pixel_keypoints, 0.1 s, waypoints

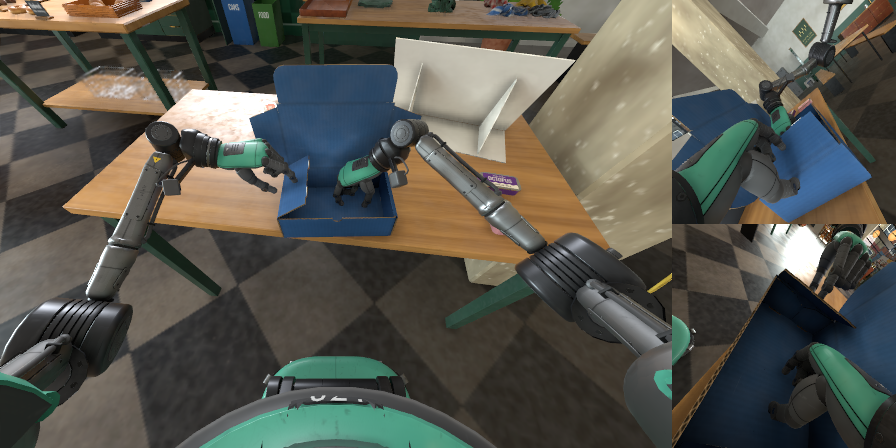R 44 -56 589, 5 58 81, -99 -9 12, 28, tips 15 17 124, 15 77 125, 6 43 74, -10 40 66, -22 39 60. L -124 -92 515, 52 41 75, -85 32 42, 29, tips 15 -17 125, 15 -78 126, 6 -44 75, -10 -40 66, -22 -39 60. Base. Head 0 46. Camera 1264, 0 -58 -81

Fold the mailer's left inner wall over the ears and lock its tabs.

R516419521526473514506471517t500499500i499513501m500500500r500499499l500500499 L427388515442449520459445550t499498500i500501499m500500500r499500500l501500500 B500500500 E499500
